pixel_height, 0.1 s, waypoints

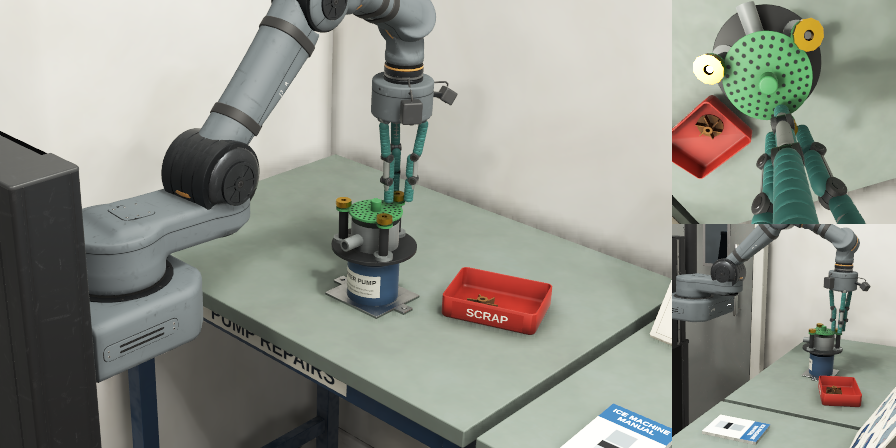R 118 733 1736, 0 100 1, -94 -1 33, 23. Base. Camera 912, 1 42 91, 100 -2 0

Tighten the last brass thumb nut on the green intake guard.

R397190180500512501491 B500499500
